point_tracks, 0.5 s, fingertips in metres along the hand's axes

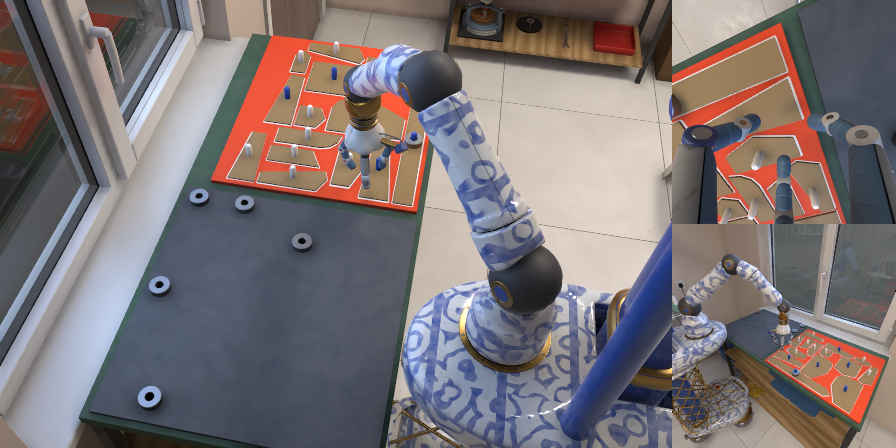R 69 -121 1571, 7 62 78, -89 40 -24, 60, tips 0 -38 146, 33 19 146, -33 19 146. Base. Camera 1233, 0 -62 -78
0: (363.5, 130.9, 1.477)
1: (381.1, 162.6, 1.580)
2: (350.0, 176.2, 1.561)
3 thumb: (0.000, -0.038, 0.146)
4 index: (0.033, 0.019, 0.146)
5 middle: (-0.033, 0.019, 0.146)
base: (0.000, 0.000, 0.000)

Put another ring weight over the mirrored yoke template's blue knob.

0: (318.0, 172.1, 1.403)
1: (339.7, 204.3, 1.504)
2: (305.0, 216.6, 1.488)
5 middle: (-0.032, 0.018, 0.146)
